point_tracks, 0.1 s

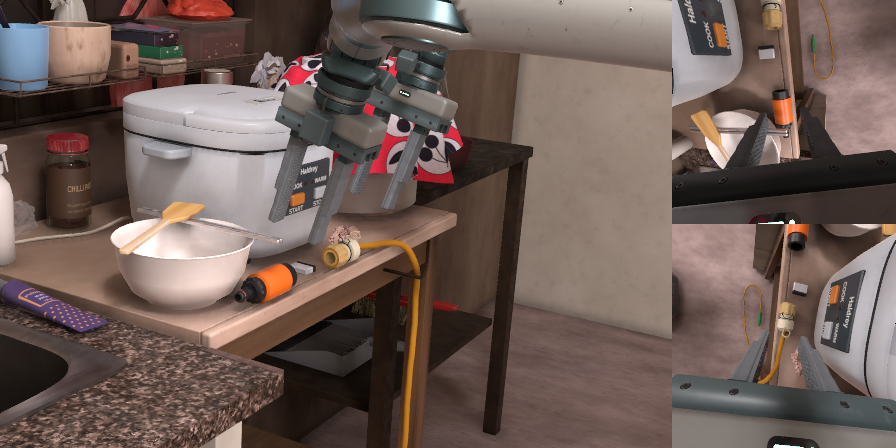R 55 -45 1457, -36 92 18, -81 -40 44, 47. L -49 -2 1280, -31 86 40, 82 45 -36, 51. Camera 457, 5 -96 -27
0: (402.6, 115.3, 1.436)
1: (391.4, 201.2, 1.443)
2: (353.7, 183.5, 1.472)
10: (325.2, 137.4, 1.232)
11: (319.3, 234.2, 1.267)
12: (274.8, 209.1, 1.292)

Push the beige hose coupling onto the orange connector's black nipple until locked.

0: (400.6, 120.4, 1.436)
1: (388.7, 206.2, 1.442)
2: (351.7, 188.3, 1.473)
10: (323.9, 141.1, 1.239)
11: (317.1, 237.1, 1.275)
12: (273.6, 211.3, 1.301)
